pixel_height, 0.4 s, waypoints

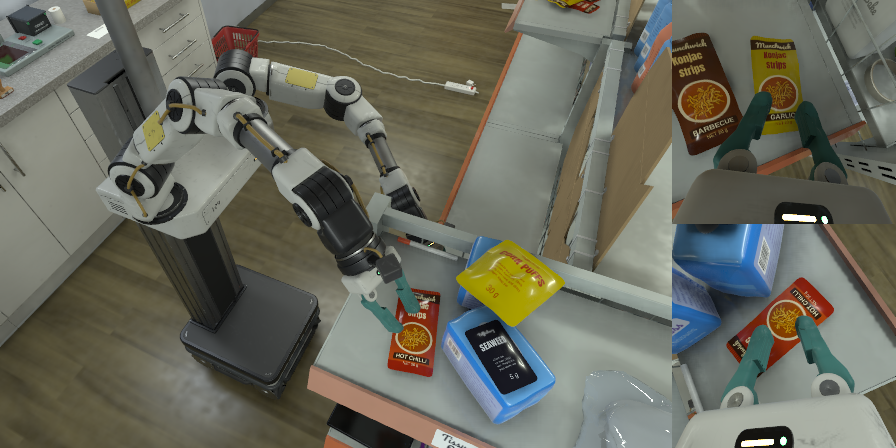R 69 569 306, 53 71 -47, -67 1 -74, 23. L 214 912 592, 45 62 -65, -83 0 -56, 24. Camera 961, -3 77 64, 100 4 0

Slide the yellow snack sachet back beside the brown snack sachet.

R410323384500499501500 L444279039500500500500
